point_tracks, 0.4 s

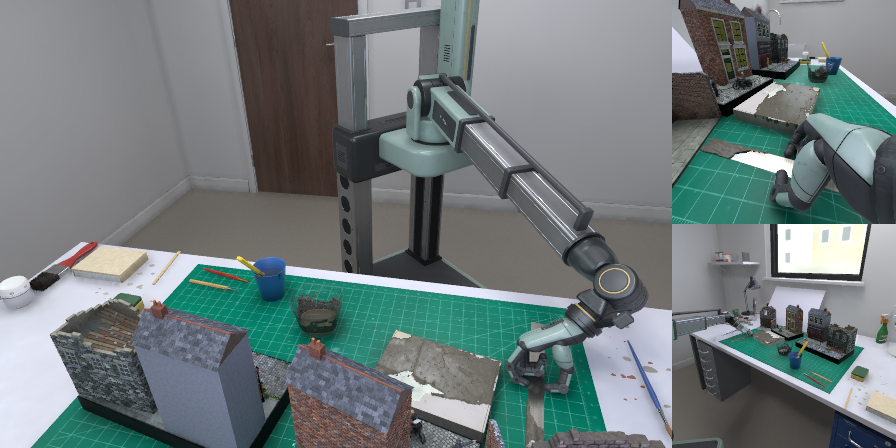R 354 297 803, -15 99 -1, -93 -13 34, 11, tips 18 28 107, 18 64 108, 6 43 69, -10 40 61. Camera 1413, -5 -87 -50
0: (544.0, 323.3, 0.804)
1: (543.9, 392.6, 0.798)
2: (525.0, 388.0, 0.809)
3: (0.018, 0.028, 0.107)
4: (0.018, 0.064, 0.108)
5: (0.006, 0.043, 0.069)
6: (-0.010, 0.040, 0.061)

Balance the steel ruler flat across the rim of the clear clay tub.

0: (544.1, 318.6, 0.804)
1: (541.1, 387.5, 0.797)
2: (528.9, 384.7, 0.804)
3: (0.018, 0.033, 0.104)
4: (0.019, 0.059, 0.106)
5: (0.006, 0.043, 0.065)
6: (-0.010, 0.041, 0.057)
